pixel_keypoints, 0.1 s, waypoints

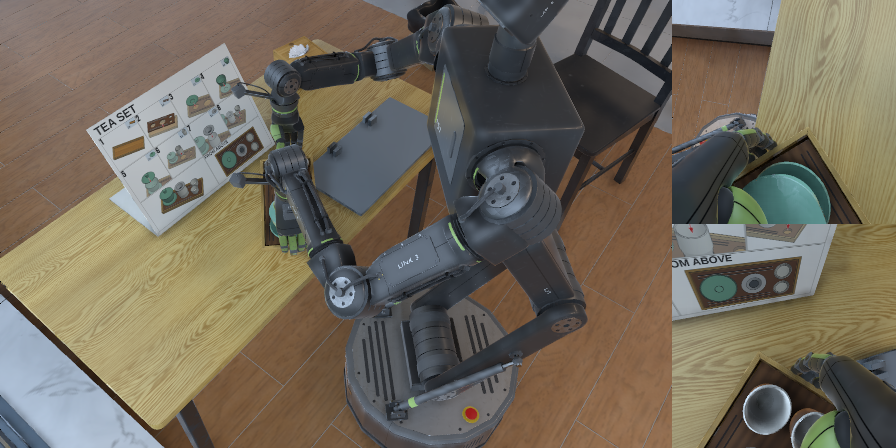R -134 -152 1442, 0 98 21, -2 -21 98, 96, tips 15 -25 116, 21 118 117, 4 119 117, -12 119 114, -28 115 94. L -118 -12 1341, -12 0 99, -13 -99 -2, 96, tips 15 24 116, 21 -118 116, 4 -119 117, -12 -119 114, -28 -116 93. Base. Camera 1158, 1 -62 -78

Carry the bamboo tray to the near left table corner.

R445338498444414493447409494t500500500i499493504m499476505r501492504l500501498 L450484504445444502452519506t500500500i500508503m500523505r500510504l500500500 B500503503
